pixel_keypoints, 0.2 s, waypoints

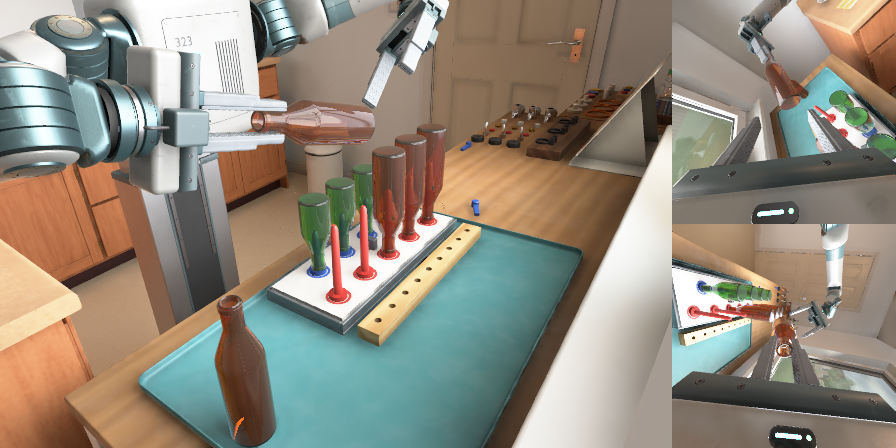R -76 -121 541, 62 -17 77, 12 -94 -31, 26. L 81 -219 706, -33 81 -48, -48 29 83, 88. Base. Camera 498, -5 -88 -47

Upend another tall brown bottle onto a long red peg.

R365355518447339499447313509 L570227501526312477570249485 B500500500
